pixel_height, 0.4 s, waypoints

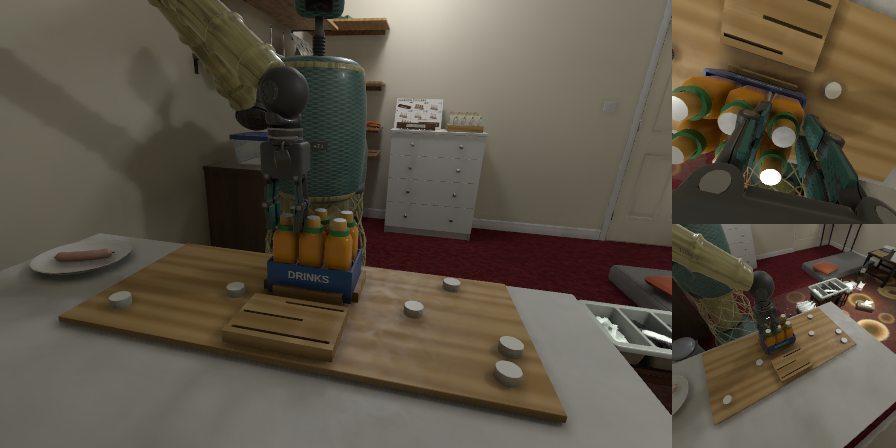R -90 209 644, 0 100 0, -97 0 23, 42. Camera 373, 1 32 95, 100 -3 0

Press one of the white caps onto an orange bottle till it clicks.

R281201199500498500512
